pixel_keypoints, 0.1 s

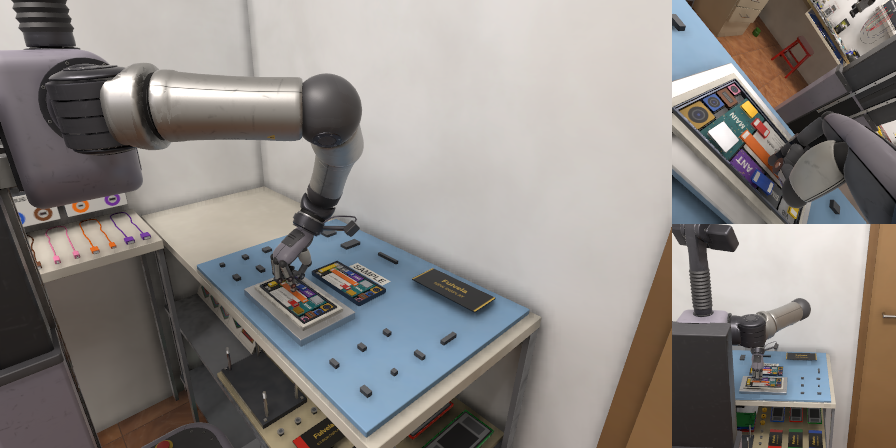R -86 125 811, 1 92 39, -77 26 -58, 0, tips 18 37 67, 15 40 104, 5 36 62, -8 34 55. Base. Camera 486, -2 -92 -40

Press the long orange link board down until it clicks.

R456505506464583508454589504t501501500i499503501m500500500r500500500 B500500500
